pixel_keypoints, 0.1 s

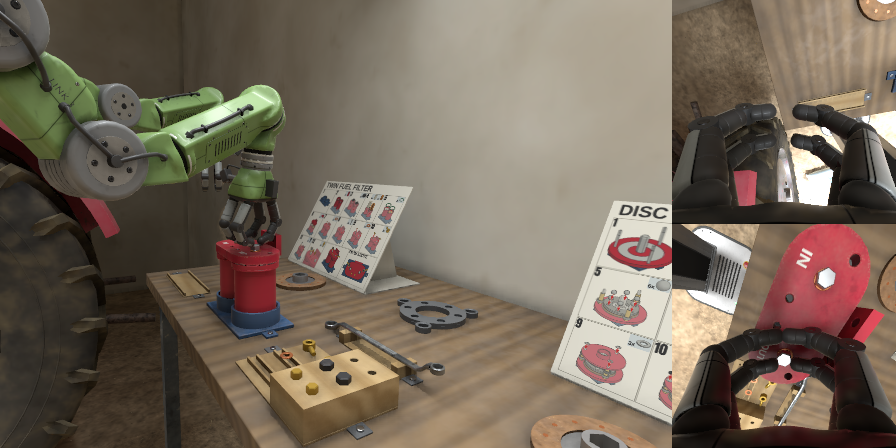R -171 40 779, -14 97 20, 53 -10 84, 0, tips 18 -7 130, 18 5 131, -18 14 131, -18 -14 130. L -368 -95 1180, -2 99 13, 33 13 -93, 15, tips 19 15 131, 18 -16 131, -18 -15 131, -18 16 131. Base. Camera 1109, 2 -99 -14

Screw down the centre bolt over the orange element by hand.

R418438498408530499418527503t500493500i500508500m500500499r500499500 L375390500376451496375450503t500500500i500500500m500501500r500500500 B500500500
